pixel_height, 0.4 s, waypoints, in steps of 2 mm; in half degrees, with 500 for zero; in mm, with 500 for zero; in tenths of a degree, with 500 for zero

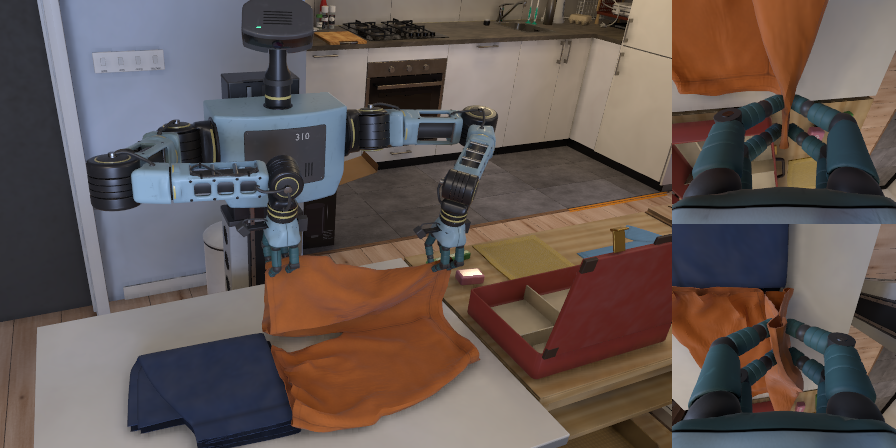R -91 678 1067, -5 99 13, -35 -14 92, 1, tips 19 -11 128, 19 6 127, -19 9 128, -19 -8 128. L 280 745 1207, -5 99 13, -36 -14 92, 0, tips 18 11 128, 19 -5 127, -19 -7 128, -19 9 128. Base. Camera 1677, 2 47 88, 100 -4 0

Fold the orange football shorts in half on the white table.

R278262500500500500499t500522488i500471479m500467476r500533476 L438261466500500500501t500477487i500531477m500533476r500466475 B512498500
